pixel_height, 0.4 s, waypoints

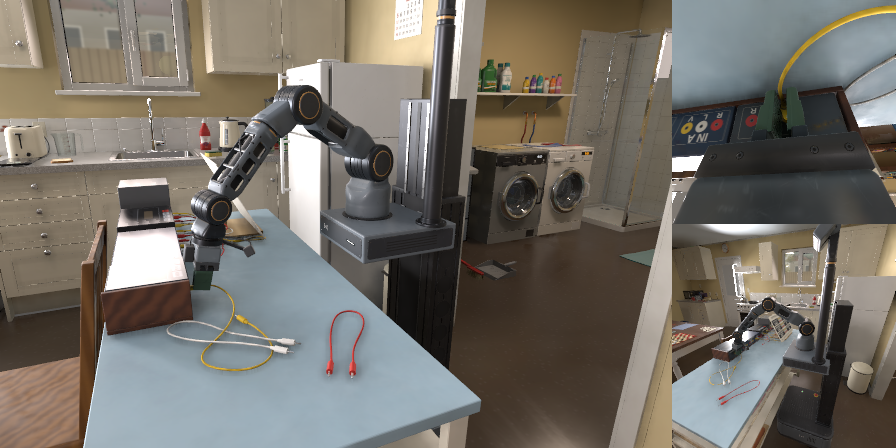R -317 422 929, -18 98 -7, 40 1 -92, 11. Base. Camera 472, 0 28 96, 100 -1 0

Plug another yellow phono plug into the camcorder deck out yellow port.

R201282050500500500515 B500500500
